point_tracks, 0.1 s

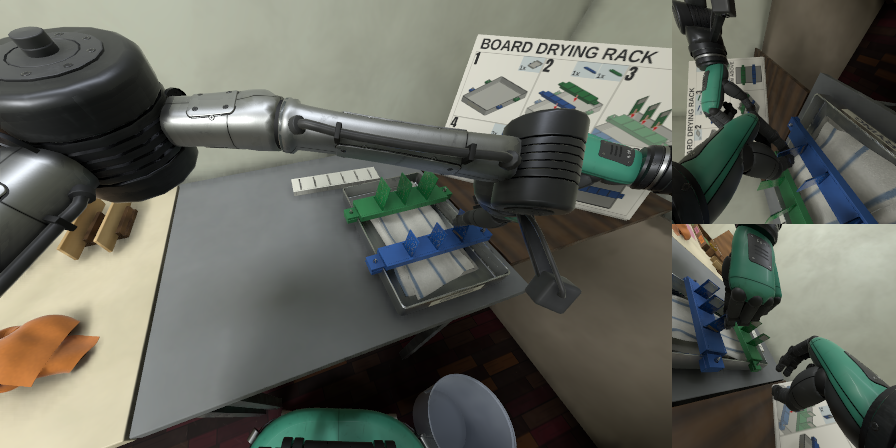R 328 -80 413, -37 15 92, -78 -59 -22, 20, tips 15 29 124, 23 64 125, 6 64 125, -10 40 66, -21 39 59. L 217 -7 382, -21 17 96, -97 10 -23, 0, tips 17 -39 124, 17 -51 125, 7 -45 63, -10 -43 56, -22 -42 51. Base. Head 1 32. Camera 370, -1 -65 -76
0: (610.4, 150.8, 0.303)
1: (519.4, 186.4, 0.417)
2: (506.2, 172.7, 0.408)
3: (0.015, 0.029, 0.124)
4: (0.023, 0.064, 0.125)
5: (0.006, 0.064, 0.125)
6: (-0.010, 0.040, 0.066)
7: (-0.021, 0.039, 0.059)
10: (538.4, 200.1, 0.267)
11: (457.4, 219.6, 0.380)
12: (467.2, 218.5, 0.384)
13: (0.017, -0.039, 0.124)
14: (0.017, -0.051, 0.125)
15: (0.007, -0.045, 0.063)
16: (-0.010, -0.043, 0.056)
17: (-0.022, -0.042, 0.051)
base: (0.000, 0.000, 0.000)
head: (0.025, 0.565)

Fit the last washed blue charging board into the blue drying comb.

0: (610.3, 150.9, 0.303)
1: (519.3, 186.5, 0.417)
2: (506.1, 172.7, 0.408)
3: (0.015, 0.029, 0.125)
5: (0.006, 0.065, 0.125)
6: (-0.010, 0.040, 0.065)
10: (538.2, 203.8, 0.268)
11: (456.6, 220.0, 0.381)
12: (466.5, 218.9, 0.386)
13: (0.019, -0.050, 0.120)
14: (0.018, -0.041, 0.121)
17: (-0.021, -0.041, 0.052)
